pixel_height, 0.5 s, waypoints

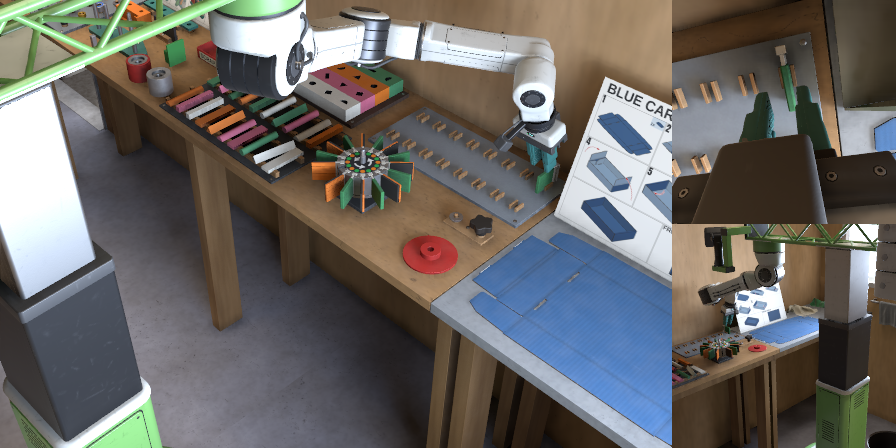R 410 1084 1444, 25 94 22, 67 0 -74, 24. Base. Camera 1161, -1 65 76, 100 1 0

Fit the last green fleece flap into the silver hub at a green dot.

R545164064501498499500 B500500500
